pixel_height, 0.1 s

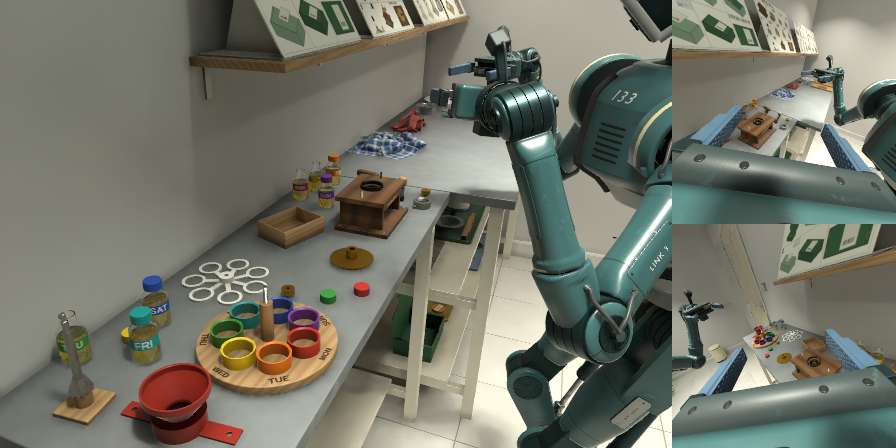R 334 190 1316, -82 7 -57, -57 4 82, 110. L 220 161 841, -4 12 99, 100 9 3, 110. Base. Camera 547, 0 42 91, 100 -1 0

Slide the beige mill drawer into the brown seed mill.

L477106371486501498500
